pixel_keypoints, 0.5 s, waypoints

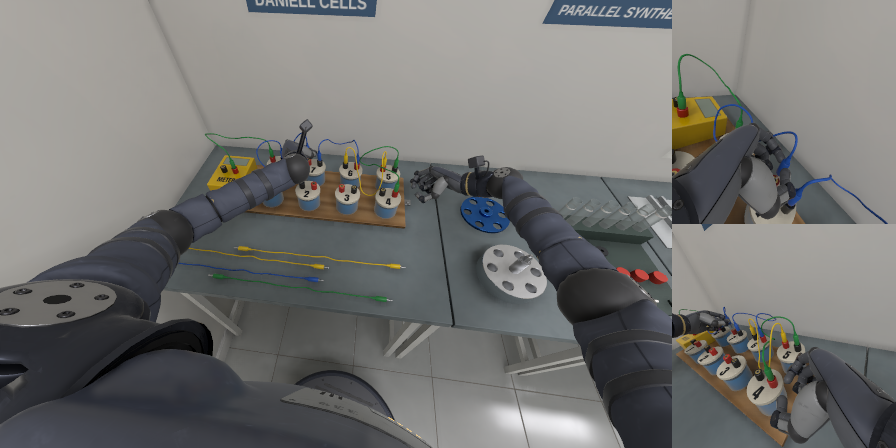R 221 -90 727, -74 48 47, -14 -80 59, 9, tips 18 30 106, 18 64 107, 7 44 74, -10 41 66, -21 39 59. L -88 -242 818, 48 -23 85, 82 46 -34, 2, tips 18 -34 106, 18 -58 107, 7 -45 64, -10 -43 56, -22 -42 52. Base. Camera 644, 0 -60 -80

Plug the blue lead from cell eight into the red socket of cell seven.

R614416501578460497573445504i500501500m500500500l500500500 L448390506473390506470388502t500496498i501505498m500500500r500500500l500500501 B500500500
